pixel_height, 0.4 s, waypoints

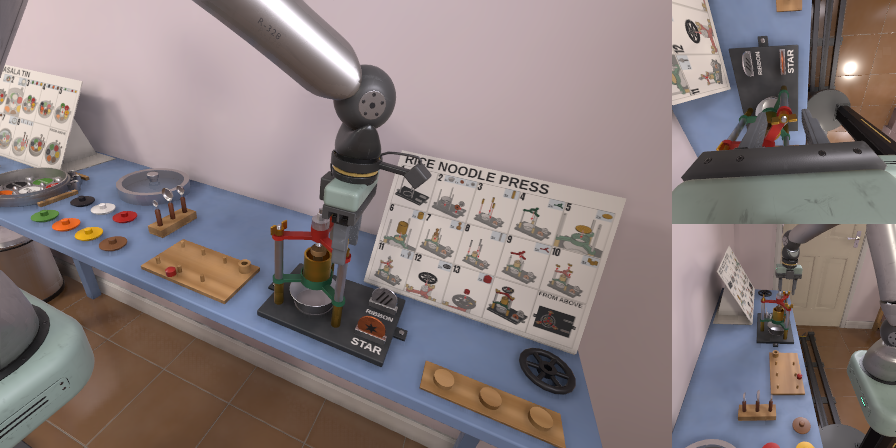R 42 300 436, 0 100 0, -36 0 -93, 50. Base. Camera 490, 5 51 86, 100 -9 0

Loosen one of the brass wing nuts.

R359245199
